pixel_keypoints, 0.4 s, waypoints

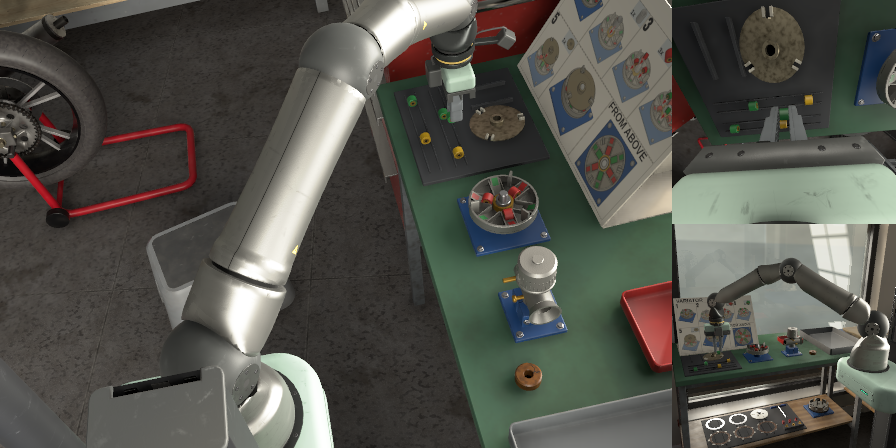R 210 -201 1376, 14 62 78, 14 76 -63, 13. Base. Camera 1042, -14 -62 -78

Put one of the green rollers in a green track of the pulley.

R640273441640347443641361448 B500500500
